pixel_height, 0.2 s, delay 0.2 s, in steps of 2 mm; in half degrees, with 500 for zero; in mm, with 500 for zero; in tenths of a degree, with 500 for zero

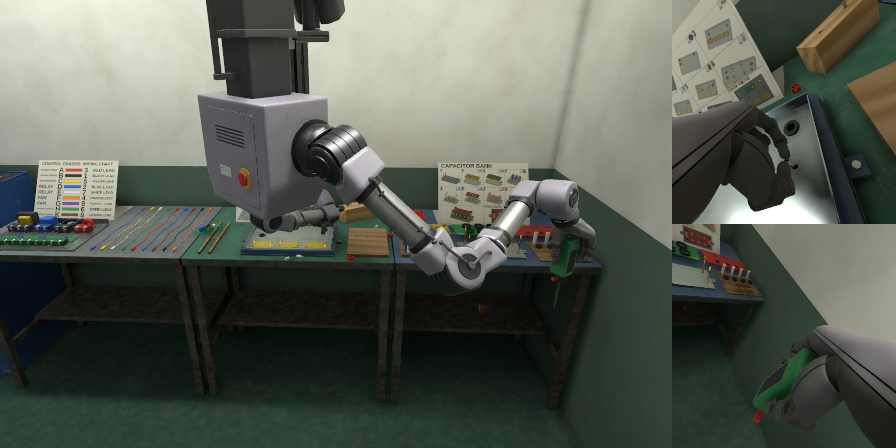R 592 536 991, 0 100 0, 86 0 51, 35, tips 16 21 124, 23 71 126, 5 71 125, -13 69 121, -32 65 109. L -69 777 1681, 0 100 4, 23 4 -97, 0, tips 15 -36 108, 21 -53 110, 5 -45 64, -12 -42 57, -28 -40 51. Base. Camera 1599, 0 40 92, 100 1 0

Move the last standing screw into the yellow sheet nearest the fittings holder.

R562256532500500500485t505544481i498475491m500485494r501493498l500500500 L321231413500500500500t501495498i500505497m500500499r500499499l500500500 B500500500
